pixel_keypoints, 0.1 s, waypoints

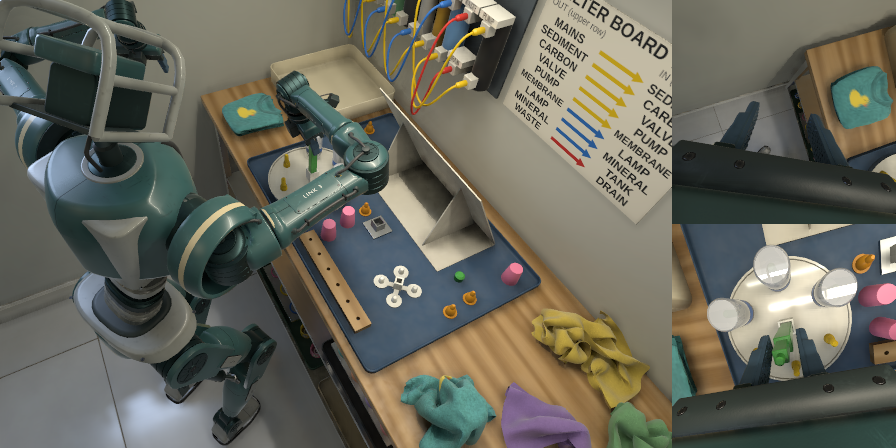R -63 -208 1249, 17 49 86, 48 72 -51, 30. L -494 -423 1263, -5 20 98, 100 5 4, 59. Base. Camera 1877, 6 -60 -80

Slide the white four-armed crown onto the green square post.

R466304451472344457482365453 L300226500334266500301263500 B500500500
